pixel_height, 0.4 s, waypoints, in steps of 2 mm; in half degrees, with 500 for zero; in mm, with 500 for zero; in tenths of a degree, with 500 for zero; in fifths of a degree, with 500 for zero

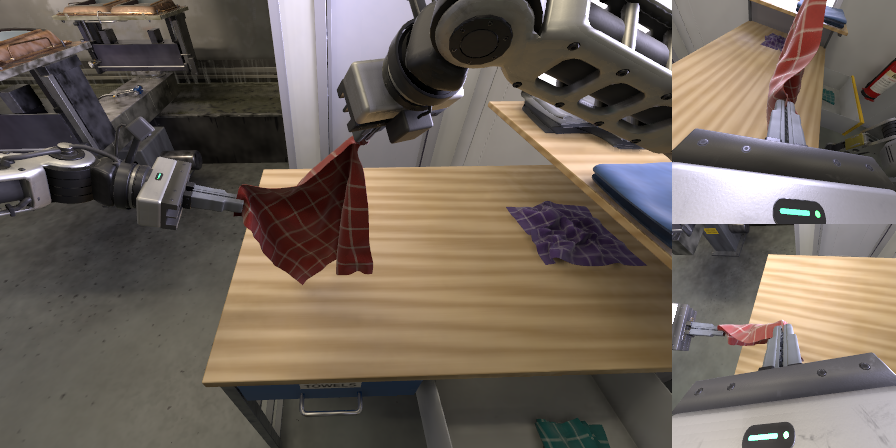R 37 166 360, -28 71 64, 92 1 40, 2. L -163 286 356, 91 38 19, 21 -1 -98, 2. Base. Head 0 43. Camera 1361, 0 68 73, 100 0 0

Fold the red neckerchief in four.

R362130598500500500499 L234202538500500500499 B500500500
